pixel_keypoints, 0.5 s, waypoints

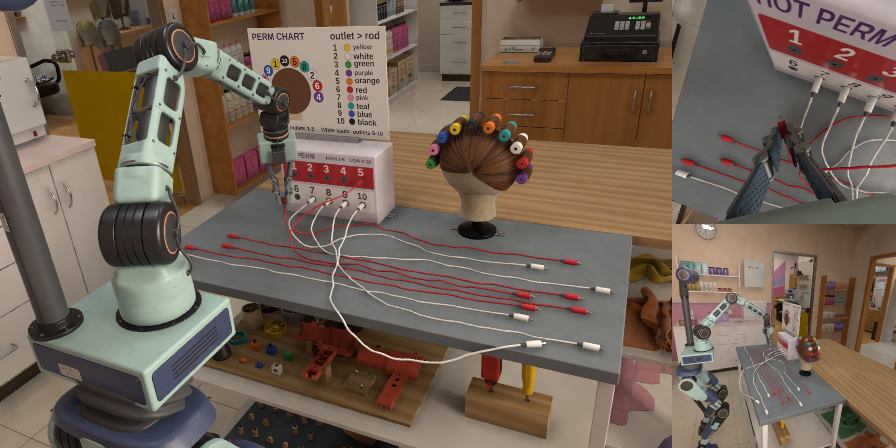R -143 -74 1564, 4 81 58, 99 -13 11, 12. Base. Camera 702, -8 -90 -43

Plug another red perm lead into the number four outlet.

R459399474462458478469458472 B500500500
